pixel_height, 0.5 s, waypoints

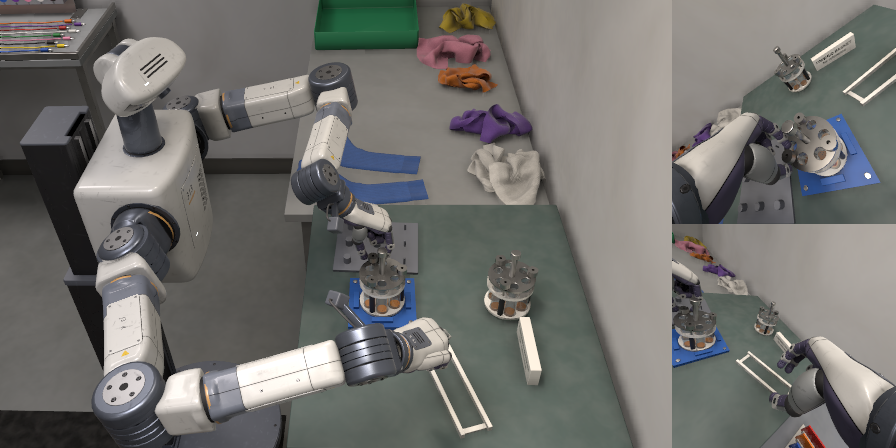R 93 887 704, 1 95 31, 84 -18 51, 38, tips 14 20 125, 24 73 125, 6 73 125, -10 40 66, -22 39 60. L 38 958 1023, 0 100 0, -99 0 -17, 9, tips 7 -31 125, 22 -66 126, 7 -45 71, -10 -41 64, -21 -40 58. Camera 1069, -3 65 76, 100 4 0

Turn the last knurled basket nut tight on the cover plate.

R414355183t500500500i500500500m500501500r500500500l501501499 L372254111500500500491t506489498i495512497m500500499r500500499l500500500
